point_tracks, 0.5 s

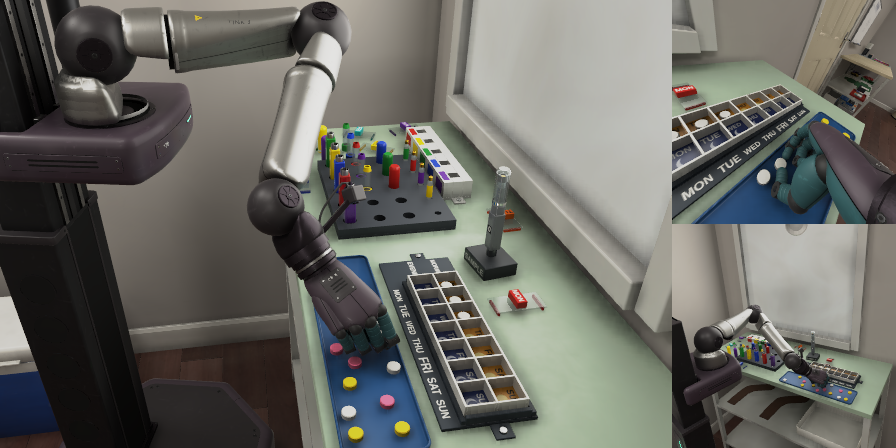R 59 163 830, 32 73 60, 53 39 -75, 5, tips 18 31 107, 19 59 109, 6 43 74, -10 40 66, -21 39 59. Base. Camera 571, -1 -86 -51
0: (350.5, 281.9, 0.757)
1: (371.7, 334.0, 0.839)
2: (382.0, 343.4, 0.820)
3: (0.018, 0.031, 0.107)
4: (0.019, 0.059, 0.109)
5: (0.006, 0.043, 0.074)
6: (-0.010, 0.040, 0.066)
7: (-0.021, 0.039, 0.059)
base: (0.000, 0.000, 0.000)

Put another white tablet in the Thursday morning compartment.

0: (375.9, 255.8, 0.742)
1: (387.3, 316.9, 0.820)
2: (397.2, 324.1, 0.805)
3: (0.018, 0.033, 0.105)
4: (0.019, 0.056, 0.107)
5: (0.006, 0.043, 0.070)
6: (-0.010, 0.040, 0.062)
7: (-0.020, 0.039, 0.056)
